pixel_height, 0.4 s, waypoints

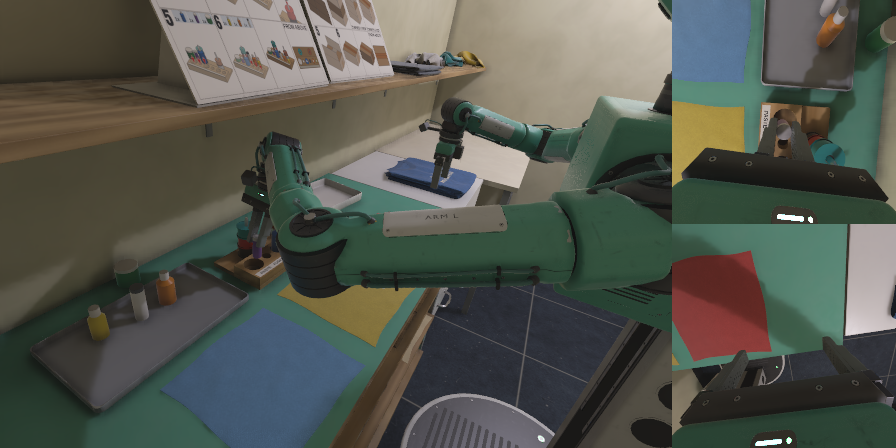R 370 384 1068, 0 100 0, 50 0 87, 110. L -137 444 708, -20 94 -28, -80 0 60, 20. Base. Camera 546, 5 48 88, 99 -10 0

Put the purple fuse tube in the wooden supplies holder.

R439178162 L265234098500497500496 B500500500
